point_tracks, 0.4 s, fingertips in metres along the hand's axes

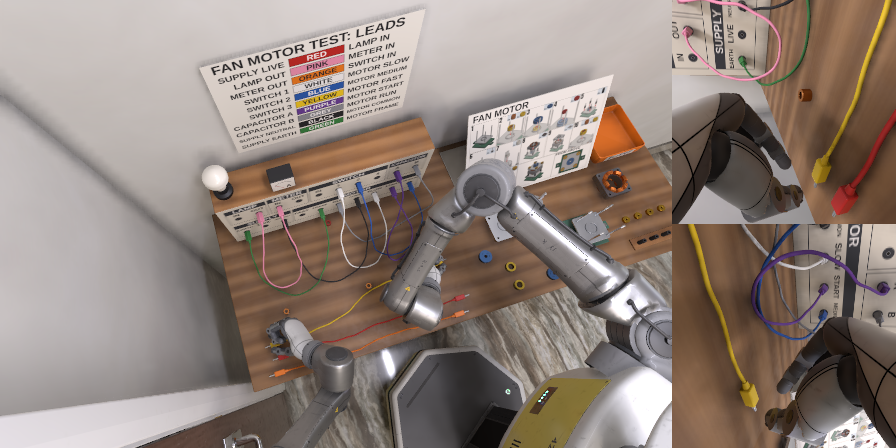R 288 104 1170, 68 -8 73, -43 -85 31, 9, tips 16 33 134, 16 68 136, 7 47 80, -11 44 71. L -163 312 1100, -70 42 57, 29 90 -32, 9, tips 16 -32 134, 17 -69 135, 7 -47 80, -11 -43 71. Base. Camera 1187, -1 -33 -94
0: (414.5, 266.7, 1.083)
1: (440.1, 264.4, 1.166)
2: (434.9, 255.5, 1.175)
3 thumb: (0.016, 0.033, 0.134)
4 index: (0.016, 0.068, 0.136)
5 middle: (0.007, 0.047, 0.080)
6 ring: (-0.011, 0.044, 0.071)
10: (303.4, 328.5, 1.032)
11: (274.7, 346.7, 1.095)
12: (272.0, 335.7, 1.105)
13 thumb: (0.016, -0.032, 0.134)
14 index: (0.017, -0.069, 0.135)
15 middle: (0.007, -0.047, 0.080)
16 ring: (-0.011, -0.043, 0.071)
base: (0.000, 0.000, 0.000)

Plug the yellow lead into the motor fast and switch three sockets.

0: (414.3, 266.1, 1.083)
1: (440.0, 263.9, 1.167)
2: (434.7, 254.9, 1.176)
4 index: (0.016, 0.069, 0.135)
6 ring: (-0.011, 0.044, 0.072)
10: (303.7, 327.6, 1.033)
11: (275.0, 345.9, 1.096)
12: (272.3, 334.7, 1.106)
13 thumb: (0.015, -0.032, 0.134)
16 ring: (-0.011, -0.044, 0.071)
